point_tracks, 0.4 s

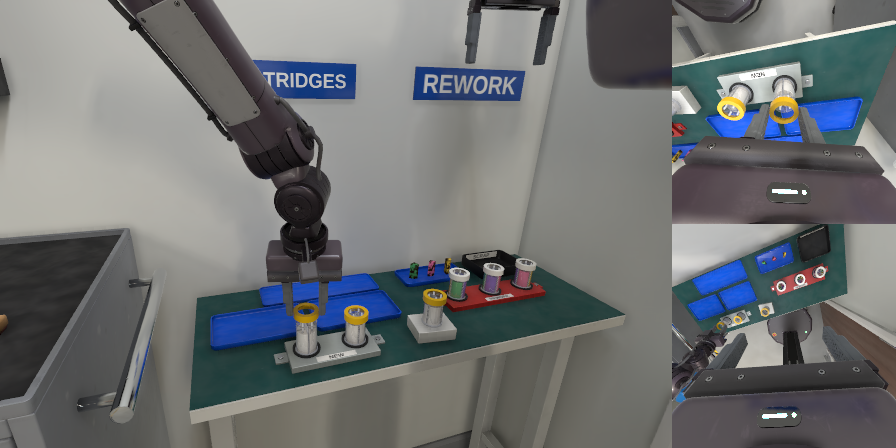R 287 -283 623, -2 94 34, 100 -1 8, 110. L -50 137 612, -3 85 53, -100 0 -5, 42. Base. Camera 439, 2 -94 -34
0: (517.8, -27.4, 0.582)
1: (467.4, 54.8, 0.618)
2: (541.3, 56.6, 0.628)
10: (303.7, 246.9, 0.548)
11: (286.2, 305.8, 0.610)
12: (323.7, 305.3, 0.614)
base: (0.000, 0.000, 0.000)

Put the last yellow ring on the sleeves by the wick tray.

0: (517.5, -27.1, 0.583)
1: (467.3, 55.0, 0.619)
2: (541.1, 56.8, 0.629)
10: (303.8, 248.0, 0.549)
11: (287.0, 306.7, 0.612)
12: (323.2, 306.2, 0.615)
